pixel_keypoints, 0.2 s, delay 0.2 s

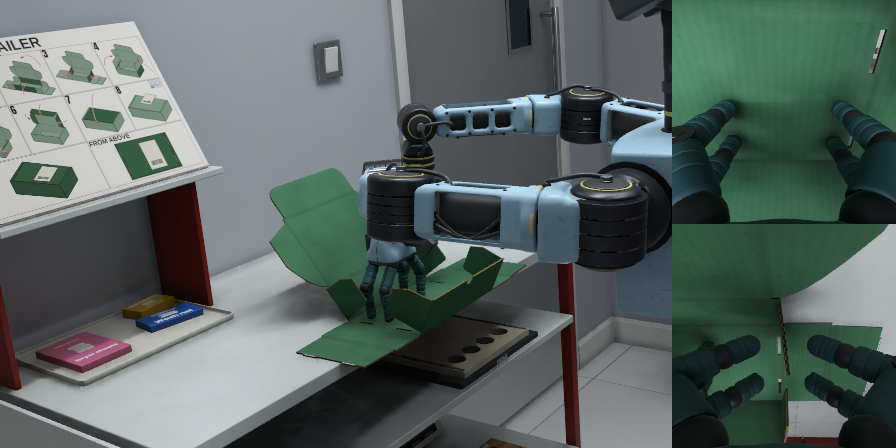R 160 28 1741, 6 95 29, 61 -27 74, 33, tips 19 -25 110, 19 25 110, -19 25 110, -19 -25 110. L 105 138 1609, 11 96 25, -61 26 -74, 81, tips 19 49 131, 19 -49 131, -19 -49 131, -19 49 131. Base. Camera 1412, -11 -96 -25

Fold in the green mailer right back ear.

R582451505579547508590538502t500508499i500492499m500492499r500508499 L554527502542641500577610503t500500501i500494500m500500501r500499501 B500500500
